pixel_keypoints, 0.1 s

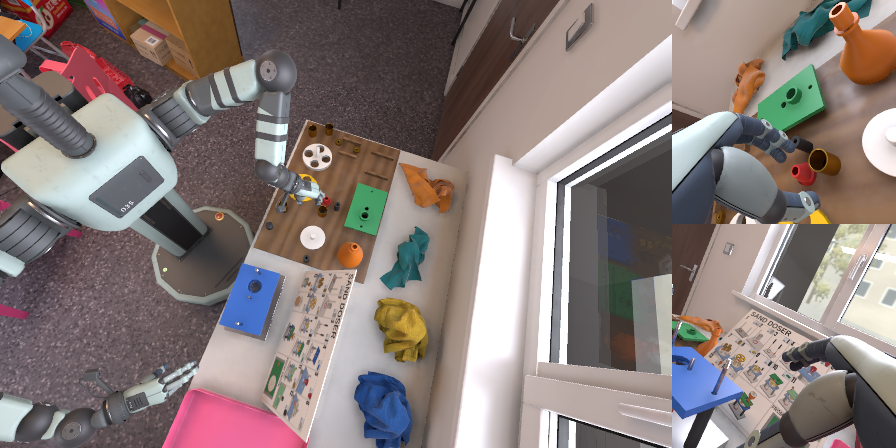R -385 349 743, 35 -22 91, 90 -18 -39, 81, tips 13 -11 103, 20 89 104, 5 90 105, -8 33 56. L -91 -74 1022, -12 34 93, -98 9 -16, 40, tips 13 -13 104, 20 -66 105, 5 -66 105, -8 -34 56. Base. Camera 1829, 10 -35 -93

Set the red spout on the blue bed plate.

R296766500329711500358711500t500500500i500500500m500500500r500500500 L484435542472460537492457538t500500500i500500500m501500500r500500500 B500500500
